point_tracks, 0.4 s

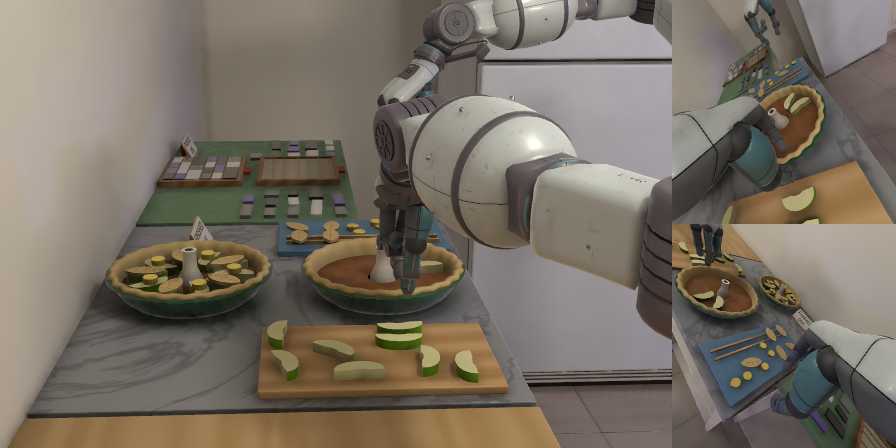R 130 -141 1654, 0 95 30, -84 17 -52, 27, tips 21 25 153, 22 91 155, 9 55 93. L 94 67 1213, 0 95 31, 19 30 -94, 17, tips 21 -32 153, 23 -84 155, 8 -54 93. Camera 513, 0 -95 -30
0: (404.9, 85.3, 1.617)
1: (413.5, 147.1, 1.666)
2: (393.7, 150.2, 1.641)
3: (0.021, 0.025, 0.153)
4: (0.022, 0.091, 0.155)
5: (0.009, 0.055, 0.093)
10: (405.0, 188.2, 1.176)
11: (406.0, 276.2, 1.195)
12: (399.2, 267.0, 1.230)
13: (0.021, -0.032, 0.153)
14: (0.023, -0.084, 0.155)
15: (0.008, -0.054, 0.093)

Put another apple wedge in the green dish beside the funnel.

0: (404.8, 85.1, 1.617)
1: (413.4, 146.9, 1.666)
2: (393.7, 150.1, 1.642)
10: (380.7, 218.5, 1.070)
11: (381.0, 314.8, 1.088)
12: (377.1, 303.5, 1.123)
